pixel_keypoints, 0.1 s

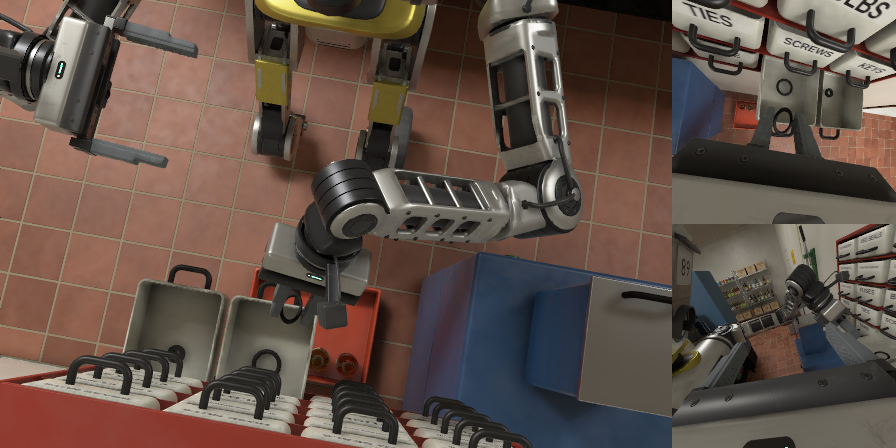R -172 -125 677, 97 25 4, -24 97 -8, 110. L -52 102 779, -31 60 73, -94 -30 -15, 27. Camera 1206, 1 -16 -99

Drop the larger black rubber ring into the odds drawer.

R221275500 L451541507421626511455638504
